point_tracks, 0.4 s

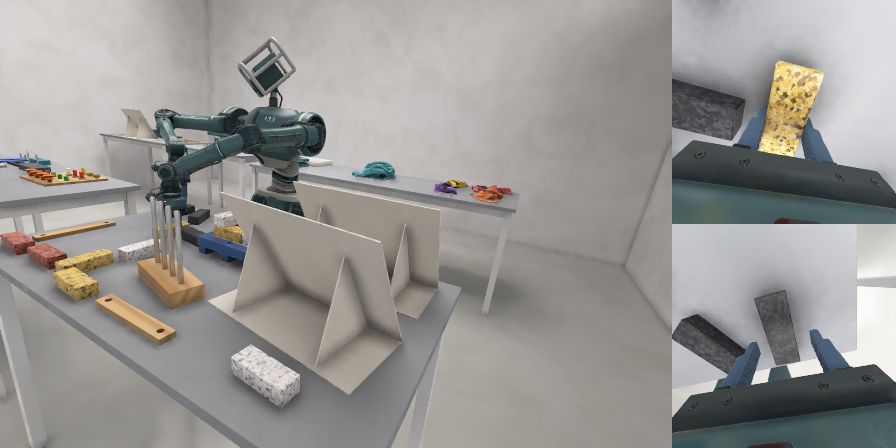R -677 -111 1410, -8 96 28, -84 -22 49, 70. L -589 18 1193, -7 95 29, -83 -22 51, 45. Base. Camera 432, 8 -95 -29
0: (176.0, 169.1, 1.376)
1: (183.9, 199.0, 1.388)
2: (171.2, 195.3, 1.432)
10: (170.4, 195.5, 1.158)
11: (167.7, 225.9, 1.209)
12: (178.1, 229.9, 1.176)
base: (0.000, 0.000, 0.000)

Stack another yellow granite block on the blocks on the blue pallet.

10: (170.2, 192.1, 1.154)
11: (168.3, 223.0, 1.203)
12: (177.1, 226.3, 1.175)
